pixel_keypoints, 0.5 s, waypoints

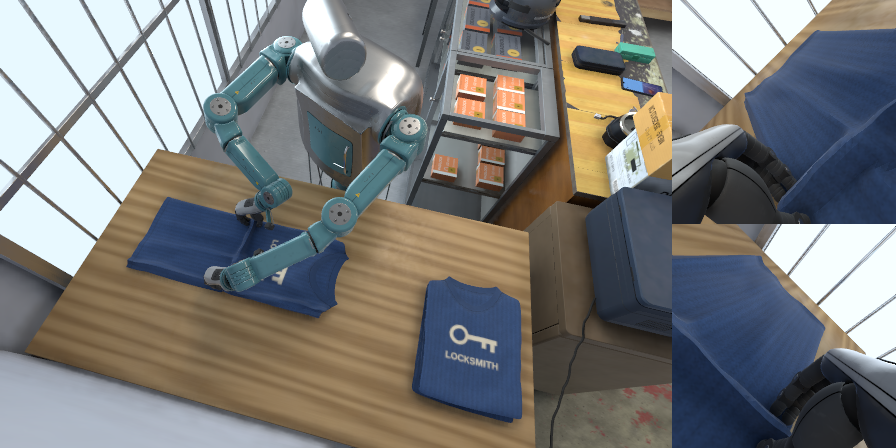R -282 -4 1168, -4 49 87, -97 -23 8, 25, tips 15 23 125, 21 62 126, 4 64 125. L -336 184 1060, -4 49 87, 97 23 -8, 22, tips 15 -25 125, 21 -62 126, 4 -62 125. Base. Camera 1045, 4 -49 -87

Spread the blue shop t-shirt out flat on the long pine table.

R409469503419498503413496502t500509499i500488499m500492500 L379568502393591503387589501t500490499i500512500m500510500 B500500500
